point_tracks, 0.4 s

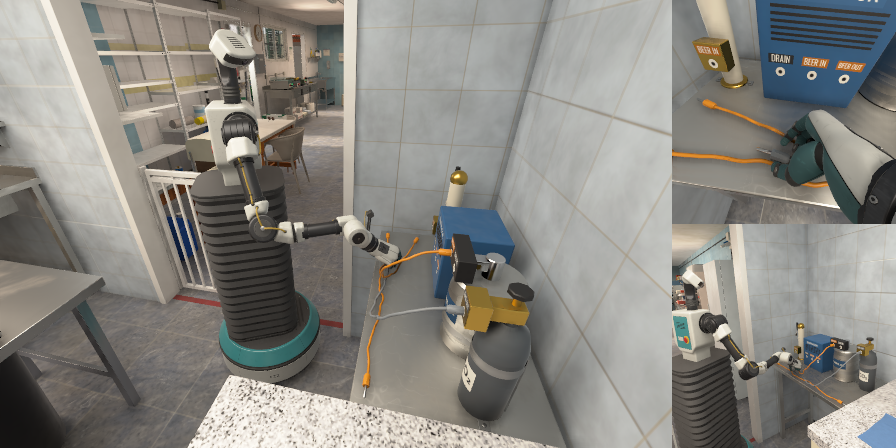R 210 137 1154, 21 50 84, 92 19 -34, 16, tips 14 25 125, 15 69 125, 6 43 74, -10 40 66, -21 39 59. Base. Camera 711, -1 -87 -49
0: (387.3, 244.7, 1.054)
1: (384.8, 257.3, 1.160)
2: (394.0, 259.4, 1.148)
3: (0.014, 0.025, 0.125)
4: (0.015, 0.069, 0.125)
5: (0.006, 0.043, 0.074)
6: (-0.010, 0.040, 0.066)
7: (-0.021, 0.039, 0.059)
base: (0.000, 0.000, 0.000)

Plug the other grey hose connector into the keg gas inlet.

0: (387.1, 247.6, 1.059)
1: (384.6, 259.9, 1.165)
2: (393.7, 262.0, 1.153)
3: (0.015, 0.026, 0.125)
